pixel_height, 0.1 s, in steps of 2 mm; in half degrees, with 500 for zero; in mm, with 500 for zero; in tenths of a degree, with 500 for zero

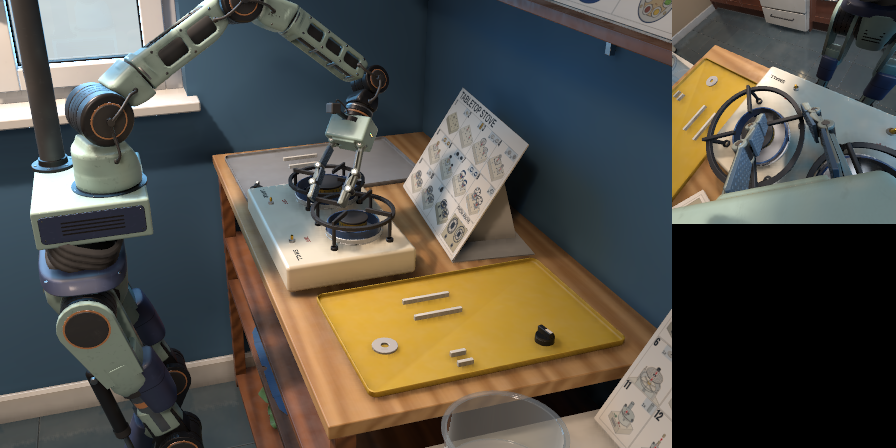R -21 691 1551, -33 71 -62, -88 0 47, 60. Base. Camera 1667, 0 44 90, 100 1 0

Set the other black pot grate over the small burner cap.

R329195486500500499490
